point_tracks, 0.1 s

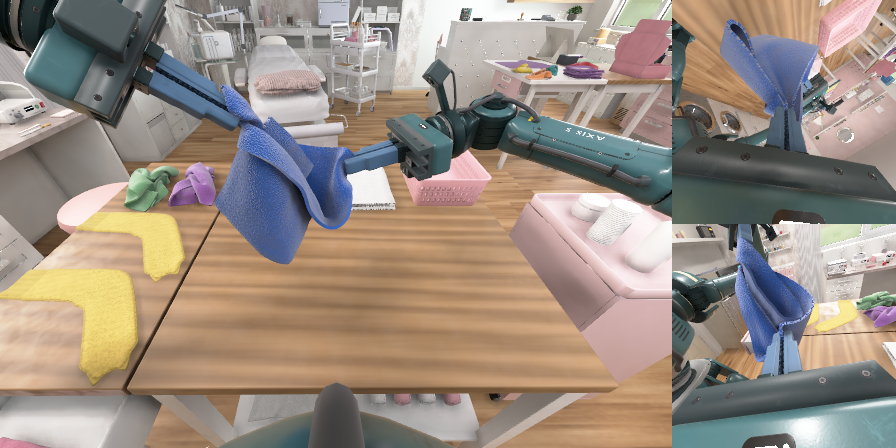R 24 -87 381, -95 29 -6, -24 -63 74, 3. L -107 -109 264, 77 33 54, 32 -94 12, 3. Base. Head 0 40. Camera 1279, 0 -77 -64
0: (430.3, 139.0, 0.388)
1: (354.0, 165.9, 0.373)
2: (349.4, 158.6, 0.390)
10: (66.2, 22.1, 0.199)
11: (230.5, 102.0, 0.265)
12: (221.9, 122.5, 0.262)
base: (0.000, 0.000, 0.000)
head: (0.002, 0.700)

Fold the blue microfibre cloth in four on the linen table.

0: (455.1, 113.9, 0.352)
1: (370.3, 145.1, 0.345)
2: (366.0, 139.0, 0.360)
10: (74.5, 57.6, 0.213)
11: (228.8, 123.7, 0.278)
12: (222.0, 141.2, 0.276)
